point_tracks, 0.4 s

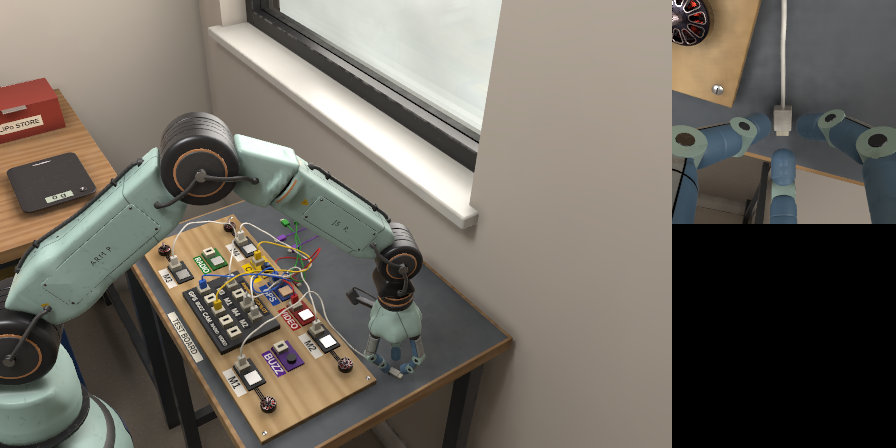R 108 252 1148, 5 82 57, 92 -26 30, 22, tips 0 -19 147, 16 9 147, -16 9 147. Base. Camera 934, 0 -79 -61
0: (394.5, 312.2, 1.080)
1: (384.3, 364.7, 1.142)
2: (404.6, 357.2, 1.154)
3: (0.000, -0.019, 0.147)
4: (0.016, 0.009, 0.147)
5: (-0.016, 0.009, 0.147)
base: (0.000, 0.000, 0.000)

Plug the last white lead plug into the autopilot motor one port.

0: (393.4, 313.2, 1.081)
1: (383.5, 365.5, 1.143)
2: (403.8, 358.0, 1.156)
3: (0.000, -0.018, 0.146)
4: (0.017, 0.009, 0.147)
5: (-0.016, 0.009, 0.146)
